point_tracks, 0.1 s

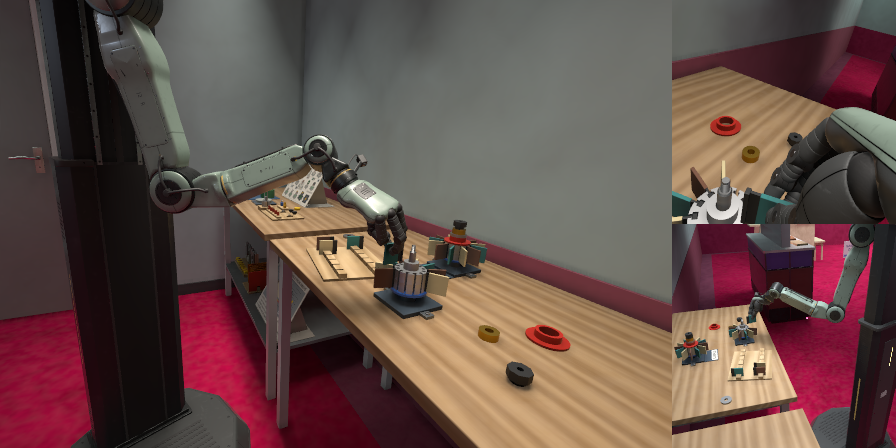R 127 47 727, 32 86 38, 58 14 -80, 0, tips 19 46 149, 31 65 150, 8 66 150, -14 51 68. Base. Camera 372, 6 -97 -24
0: (376.4, 196.1, 0.681)
1: (387.9, 242.9, 0.735)
2: (394.3, 244.6, 0.718)
3: (0.019, 0.046, 0.149)
4: (0.031, 0.065, 0.150)
5: (0.008, 0.066, 0.150)
6: (-0.014, 0.051, 0.068)
base: (0.000, 0.000, 0.000)

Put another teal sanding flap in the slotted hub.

0: (378.2, 202.1, 0.675)
1: (389.6, 248.8, 0.730)
2: (396.3, 250.6, 0.713)
3: (0.021, 0.062, 0.144)
4: (0.029, 0.058, 0.148)
5: (0.008, 0.060, 0.147)
